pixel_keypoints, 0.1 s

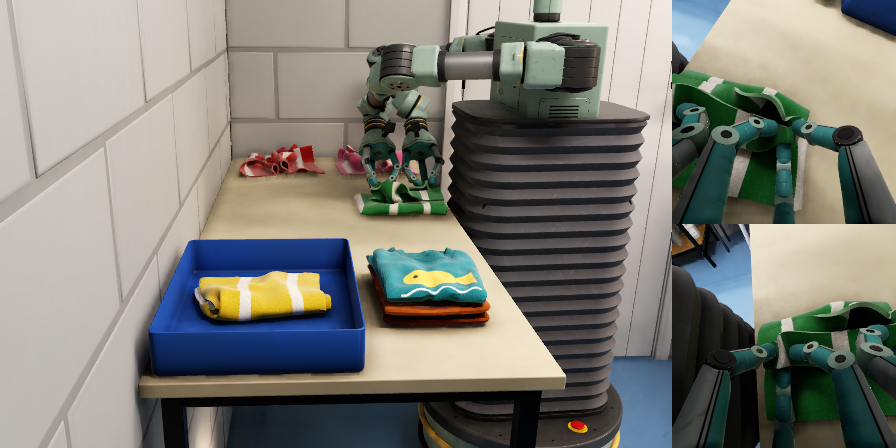R 223 -101 1724, 8 89 -45, -74 35 57, 19, tips 0 -19 145, 14 7 144, -16 8 144. L 107 -98 1713, 2 90 -44, -65 -33 -69, 19, tips 0 19 145, 15 -8 144, -14 -8 144. Base. Camera 506, 1 -95 -31

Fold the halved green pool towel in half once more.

R581379501599430496576446506t500487501i516510503m488508503 L539379501534433495550447506t500512502i514490503m486492503 B500500500
